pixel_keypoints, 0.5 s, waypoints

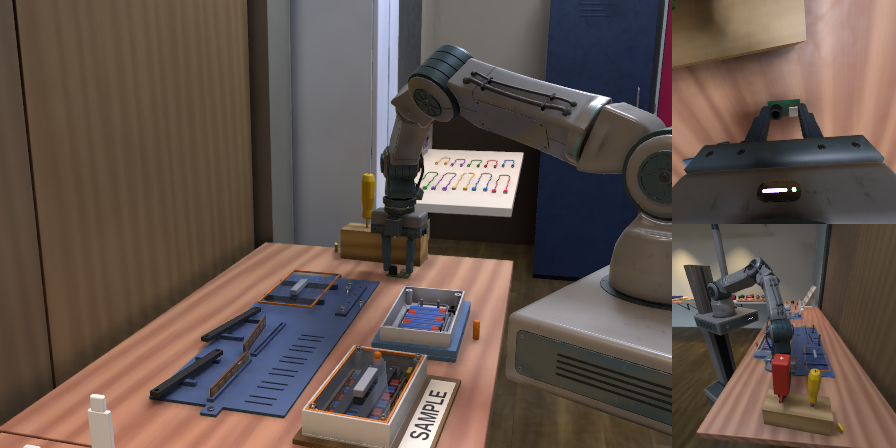R 134 90 1533, 0 97 24, 90 10 -42, 40. Base. Camera 470, 0 -97 -24

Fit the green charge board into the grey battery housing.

R564455481552537480574541483 B500500500
